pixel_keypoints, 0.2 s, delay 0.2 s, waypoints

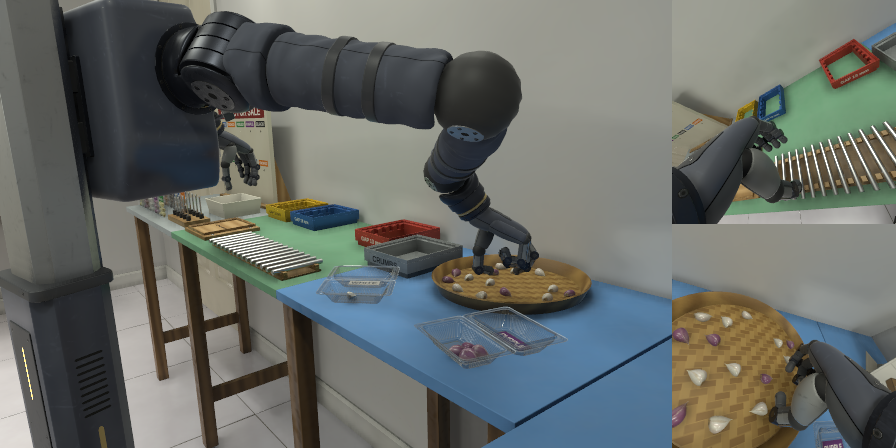R 298 94 925, 5 97 22, 100 -4 -5, 19, tips 17 23 106, 17 71 108, 6 43 74, -10 40 66, -22 39 59. L -235 -103 1292, 5 98 22, -65 20 -73, 60, tips 15 -10 124, 21 -84 125, 4 -84 125, -12 -85 122, -27 -87 109. Camera 352, -5 -97 -22

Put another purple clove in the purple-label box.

R669496519657592520678591517t500500500i500500500m500500499r500500500l500500500 L400364499t500500500i500500500m500500500r500500500
